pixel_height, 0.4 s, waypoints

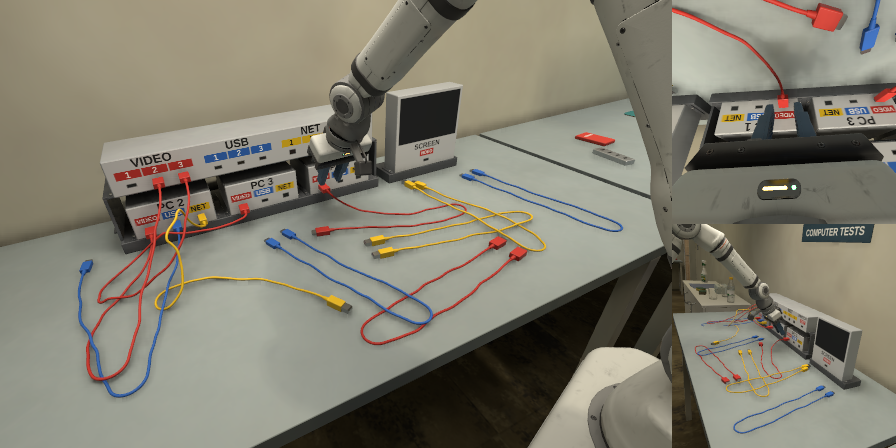R -29 326 715, -25 84 48, -88 0 -47, 28. Camera 412, -2 53 85, 100 5 0

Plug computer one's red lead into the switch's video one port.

R334145169499446499500
